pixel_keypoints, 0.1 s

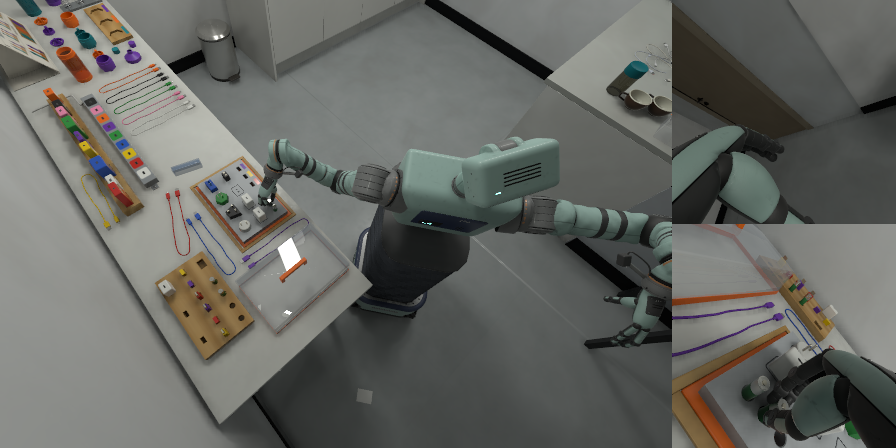R -237 -81 1104, -5 43 90, -62 69 -37, 6, tips 13 30 105, 20 46 105, 5 50 105. L 655 227 727, -6 44 90, 18 -88 44, 81, tips 13 10 103, 18 -89 104, 3 -90 105. Base. Camera 1019, 6 -44 -90

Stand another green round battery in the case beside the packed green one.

R428437500435462498432467502t501508497i499495498m500495498 L825627500 B500500500
